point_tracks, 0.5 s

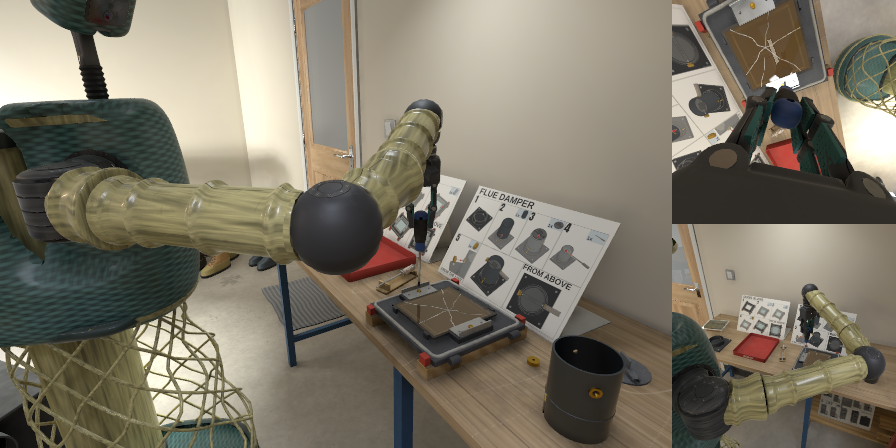R 205 -15 915, 5 94 33, -98 -2 21, 31. Base. Camera 568, -6 -94 -33
0: (420.9, 167.9, 0.876)
1: (430.7, 217.1, 0.910)
2: (409.1, 216.8, 0.921)
base: (0.000, 0.000, 0.000)

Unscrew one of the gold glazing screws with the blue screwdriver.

0: (421.4, 174.5, 0.896)
1: (429.1, 222.5, 0.931)
2: (411.7, 222.2, 0.940)
